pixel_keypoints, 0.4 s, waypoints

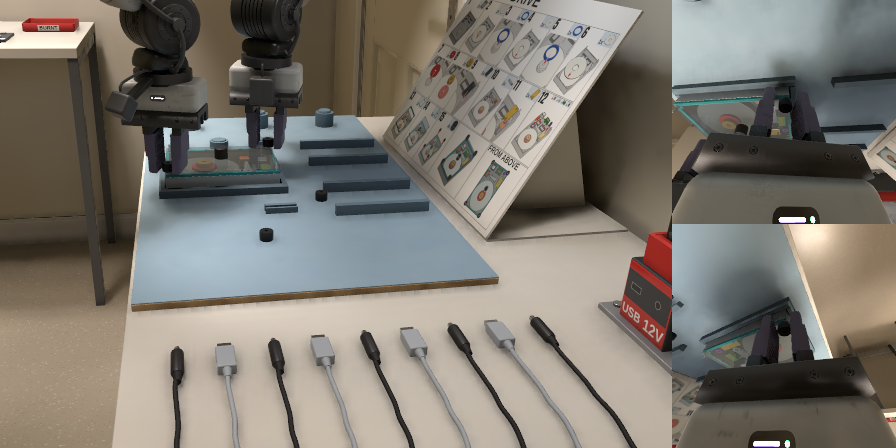R -213 -81 896, -4 91 40, -100 -6 5, 18. L -99 -124 1007, -4 92 40, 100 6 -5, 24. Base. Camera 347, 3 -92 -40

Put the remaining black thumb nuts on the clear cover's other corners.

R327254495350398496316394496 L431236497449364497415362497 B500500500
